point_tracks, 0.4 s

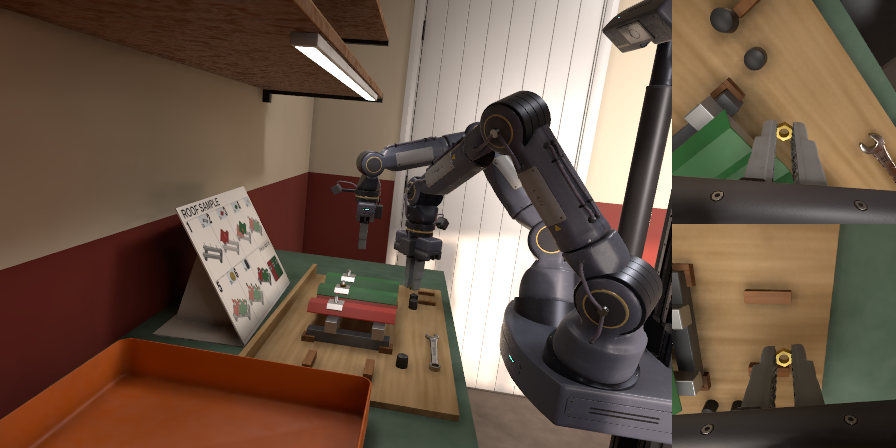R 73 55 1354, -9 98 19, 6 -18 98, 12. L 184 143 1167, -10 98 19, 59 21 -78, 12. Base. Camera 439, 9 -98 -19
0: (365.7, 200.3, 1.332)
1: (361.1, 244.1, 1.338)
2: (361.2, 241.6, 1.370)
10: (418.1, 234.2, 1.143)
11: (416.4, 284.9, 1.154)
12: (406.8, 280.8, 1.179)
base: (0.000, 0.000, 0.000)

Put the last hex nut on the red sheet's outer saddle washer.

0: (362.9, 202.1, 1.293)
1: (358.2, 246.8, 1.305)
2: (358.3, 245.1, 1.325)
10: (398.1, 224.1, 1.092)
11: (396.1, 276.1, 1.112)
12: (387.6, 274.4, 1.118)
